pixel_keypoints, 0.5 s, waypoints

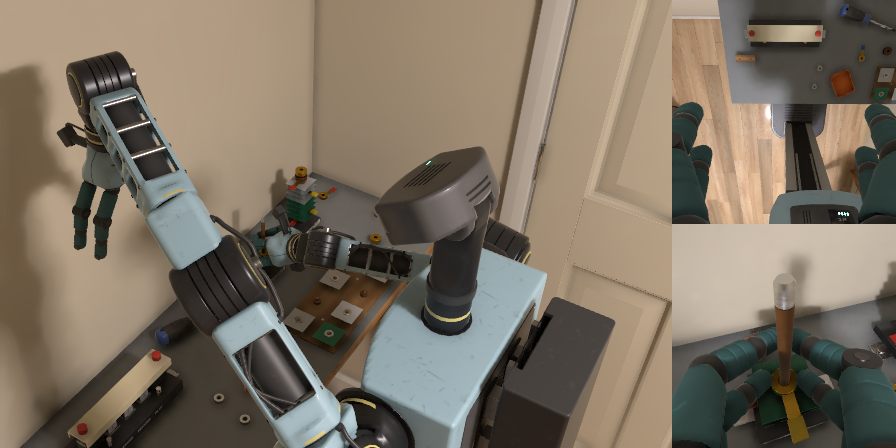R -158 43 1853, -60 -4 80, 73 -42 53, 0, tips 19 -7 130, 19 6 130, -19 18 130, -19 -17 130. L -300 -7 1222, -3 77 64, 51 -54 67, 112, tips 19 66 131, 19 -66 131, -19 -66 131, -19 66 131. Base. Camera 1302, 3 -77 -64

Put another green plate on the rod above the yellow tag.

R460528491415536483442512500t500471501i500530501m500518501r500482501 L276387500 B500500500
